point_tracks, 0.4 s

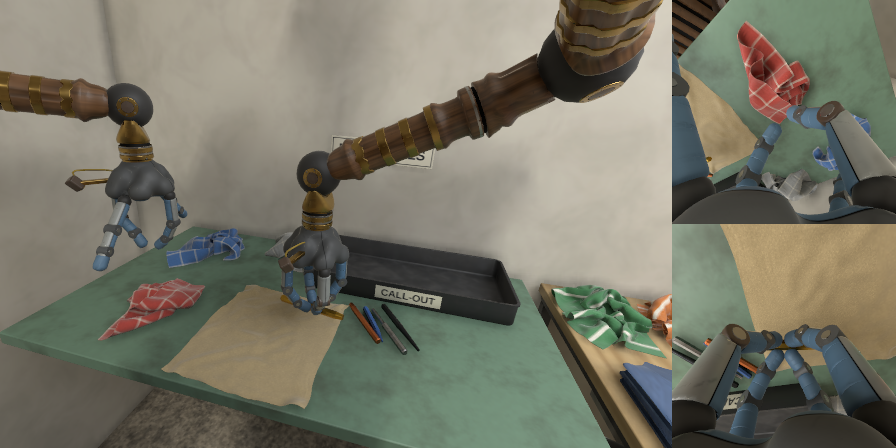R -47 170 715, -6 93 37, -33 -36 87, 14, tips 0 -17 176, 16 -2 176, -2 17 176, -16 3 176. L -411 37 740, -5 93 36, -100 -8 6, 18, tips 0 19 179, 146 0 158, 0 -19 179, -143 0 160. Base. Camera 485, 6 -93 -36
0: (314.9, 252.1, 0.671)
1: (315.2, 307.0, 0.700)
2: (310.8, 297.9, 0.729)
3: (0.000, -0.017, 0.176)
4: (0.016, -0.002, 0.176)
5: (-0.002, 0.017, 0.176)
6: (-0.016, 0.003, 0.176)
10: (141.2, 187.2, 0.697)
11: (141.4, 239.0, 0.741)
12: (157.8, 240.5, 0.739)
13: (0.000, 0.019, 0.179)
14: (0.146, 0.000, 0.158)
15: (0.000, -0.019, 0.179)
16: (-0.143, 0.000, 0.160)
base: (0.000, 0.000, 0.000)

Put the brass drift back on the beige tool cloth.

0: (290.9, 252.2, 0.677)
1: (291.7, 304.6, 0.712)
2: (288.7, 299.5, 0.729)
3: (-0.002, -0.009, 0.171)
4: (0.007, 0.009, 0.170)
5: (0.009, 0.008, 0.170)
6: (-0.007, -0.009, 0.170)
10: (141.2, 187.2, 0.697)
11: (141.3, 239.0, 0.741)
12: (157.8, 240.4, 0.739)
13: (0.000, 0.018, 0.178)
14: (0.145, 0.000, 0.158)
16: (-0.146, 0.000, 0.157)
